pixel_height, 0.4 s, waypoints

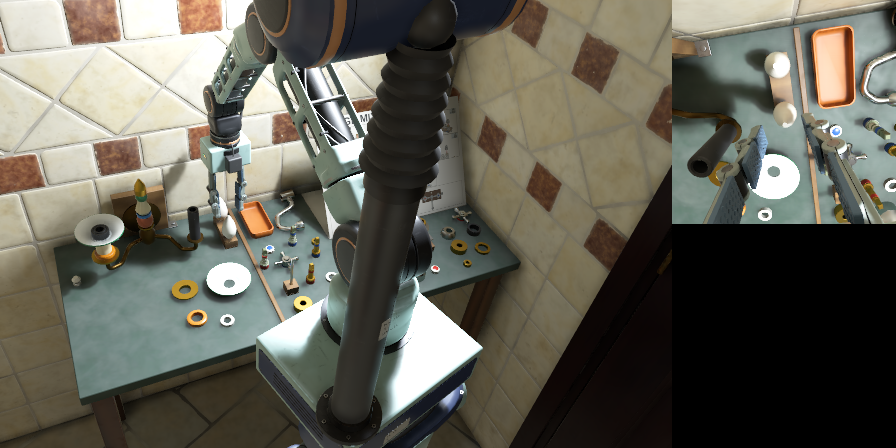R -170 922 1068, 0 100 0, 85 0 52, 45. Base. Camera 1049, 6 67 74, 100 -9 0

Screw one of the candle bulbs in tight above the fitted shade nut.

R228224061500500500500 B500500500
